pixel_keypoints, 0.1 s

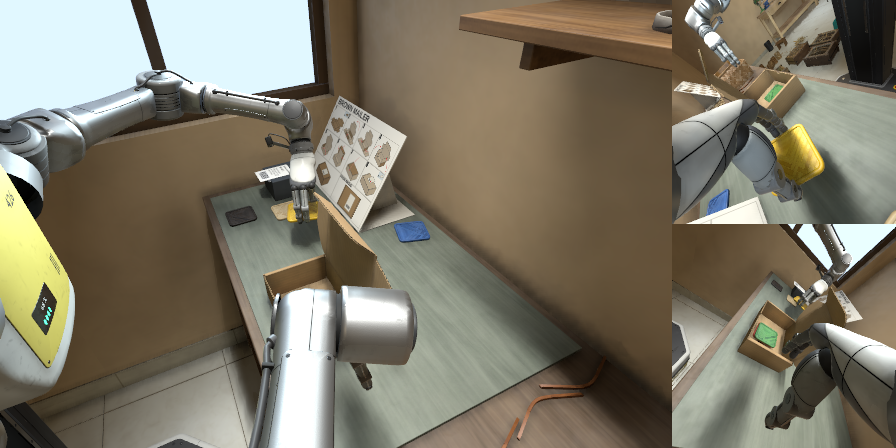R 23 198 614, 13 76 64, -26 -60 76, 96, tips 10 -5 133, 25 107 135, 7 107 135, -11 44 72. L -90 -43 1073, 8 81 58, -9 -57 82, 84, tips 10 1 134, 26 -99 136, 7 -99 135, -11 -47 60. Base. Camera 690, -6 -82 -58

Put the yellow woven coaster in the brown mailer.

R504614501525738497503641503t499499500i500500500m500500500r500500500 L443421469450468466453494475t500487501i499507501m500505500r500500500
